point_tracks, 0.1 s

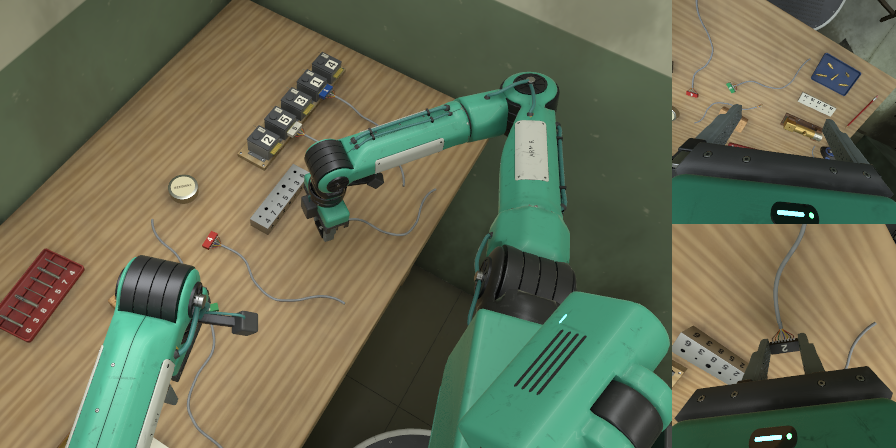R -24 4 1298, -6 50 87, 40 81 -44, 37. L -204 179 888, -6 50 86, -26 83 -50, 110. Base. Camera 1184, 6 -50 -86
0: (325.8, 192.6, 1.194)
1: (317.3, 213.4, 1.310)
2: (328.6, 236.8, 1.285)
10: (171.5, 321.4, 0.785)
11: (166.4, 400.0, 0.856)
12: (202.7, 311.5, 0.920)
base: (0.000, 0.000, 0.000)

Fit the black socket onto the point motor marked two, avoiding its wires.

0: (319.8, 171.3, 1.192)
1: (315.2, 195.5, 1.307)
2: (319.6, 215.7, 1.284)
10: (171.6, 321.7, 0.784)
11: (166.5, 400.2, 0.855)
12: (202.7, 311.7, 0.920)
